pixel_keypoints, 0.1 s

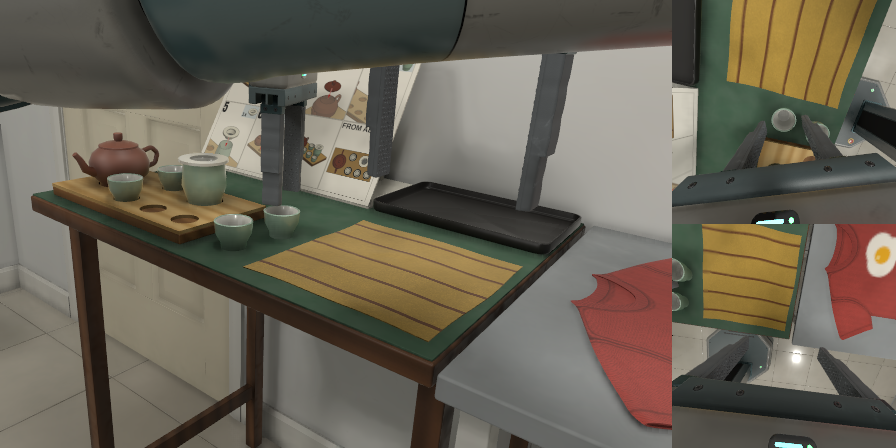R 96 -40 478, -6 94 32, 80 24 -54, 128. L -73 -48 756, -6 94 32, -26 30 -92, 66. Base. Camera 271, 6 -94 -32

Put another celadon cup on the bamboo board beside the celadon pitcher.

R630208500 L449337509 B500500500
